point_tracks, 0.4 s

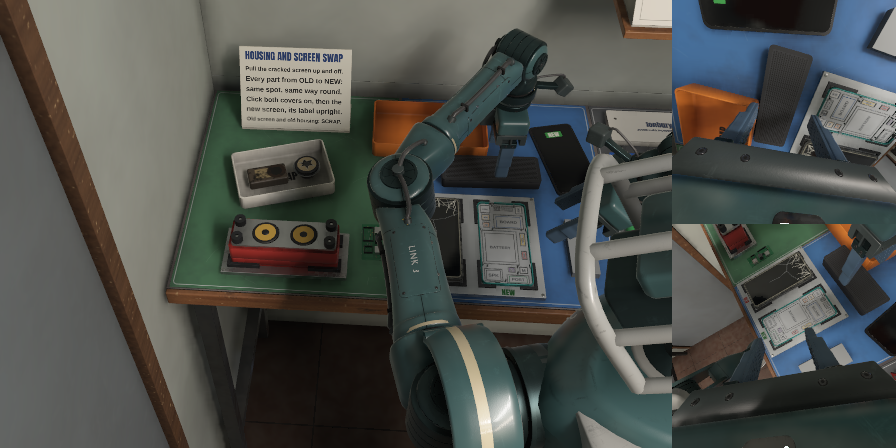R 328 -9 1134, -55 35 76, 36 -72 59, 57. L 275 -120 1315, 0 63 78, -2 78 -63, 70. Base. Camera 1010, 0 -63 -77
0: (628.8, 184.8, 1.043)
1: (555.0, 236.3, 1.111)
2: (564.8, 198.4, 1.157)
10: (510.0, 98.5, 1.222)
11: (500.9, 171.6, 1.287)
12: (494.8, 133.4, 1.344)
base: (0.000, 0.000, 0.000)

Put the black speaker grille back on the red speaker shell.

0: (628.5, 184.8, 1.043)
1: (554.7, 236.2, 1.111)
2: (564.5, 198.4, 1.157)
10: (514.5, 105.9, 1.241)
11: (505.7, 177.7, 1.305)
12: (498.8, 139.7, 1.362)
